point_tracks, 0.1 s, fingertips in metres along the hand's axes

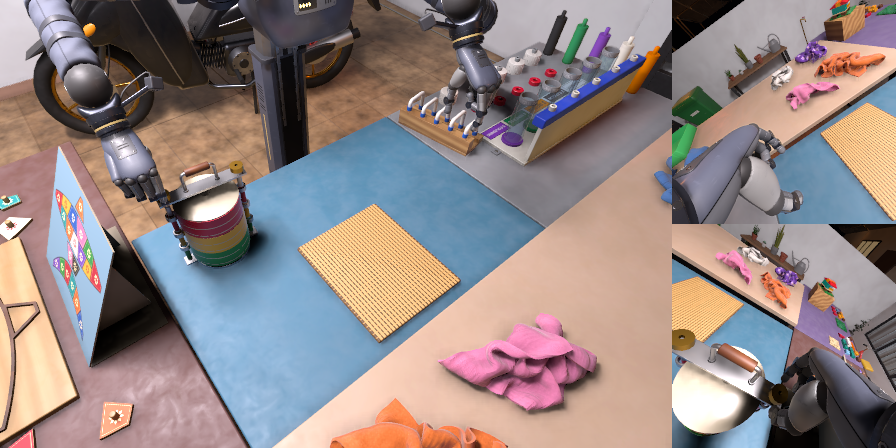R -347 -59 821, 8 62 78, 52 65 -56, 23, tips 15 20 124, 15 74 125, 6 43 74, -10 40 66, -21 39 60. L 264 -225 873, -12 70 71, -56 -63 53, 39, tips 15 -9 124, 15 -83 125, 6 -43 75, -10 -40 67, -22 -39 60. Base. Camera 818, 1 -65 -76
0: (131.4, 146.9, 0.727)
1: (156.3, 186.5, 0.833)
2: (162.5, 199.8, 0.809)
3 thumb: (0.015, 0.020, 0.124)
4 index: (0.015, 0.074, 0.125)
5 middle: (0.006, 0.043, 0.074)
6 ring: (-0.010, 0.040, 0.066)
7 little: (-0.021, 0.039, 0.060)
10: (481.7, 60.0, 0.789)
11: (450.7, 108.9, 0.889)
12: (471.0, 122.8, 0.858)
13 thumb: (0.015, -0.009, 0.124)
14 index: (0.015, -0.083, 0.125)
15 middle: (0.006, -0.043, 0.075)
16 ring: (-0.010, -0.040, 0.067)
17 little: (-0.022, -0.039, 0.060)
base: (0.000, 0.000, 0.000)

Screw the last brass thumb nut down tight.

0: (126.3, 147.2, 0.726)
1: (157.5, 185.3, 0.834)
2: (160.7, 199.5, 0.808)
4 index: (0.015, 0.073, 0.125)
5 middle: (0.006, 0.044, 0.074)
10: (459.0, 59.1, 0.786)
11: (428.1, 110.2, 0.878)
12: (443.7, 121.7, 0.853)
13 thumb: (0.015, -0.016, 0.124)
14 index: (0.015, -0.077, 0.125)
15 middle: (0.006, -0.043, 0.074)
16 ring: (-0.010, -0.040, 0.066)
17 little: (-0.021, -0.039, 0.059)
